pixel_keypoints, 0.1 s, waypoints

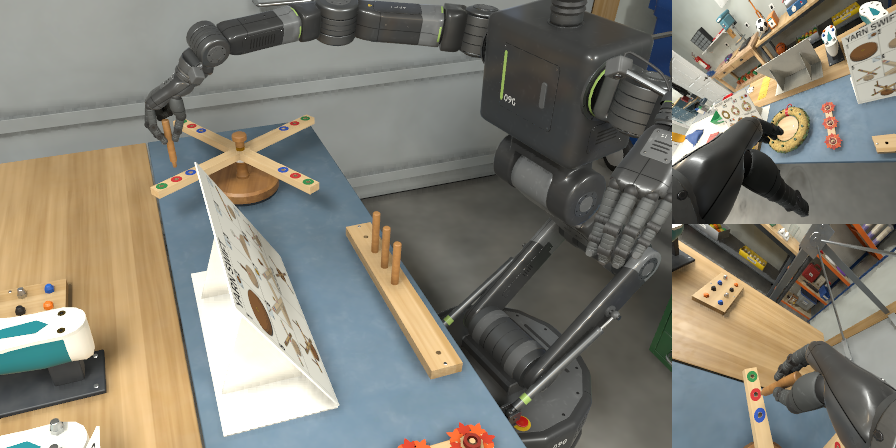R -360 -190 1365, 0 82 58, -100 6 -8, 8, tips 15 36 124, 24 58 126, 7 60 125, -10 43 56, -22 42 51. L 360 8 803, -1 82 58, 70 -41 59, 96, tips 15 12 123, 21 -106 124, 4 -106 125, -13 -107 122, -28 -104 102. Base. Camera 852, 0 -82 -58

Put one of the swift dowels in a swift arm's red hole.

R330309513340385511332385511t501512497i499494498m500495498r500500500l500500500 L807384500799482500758538500 B500500500
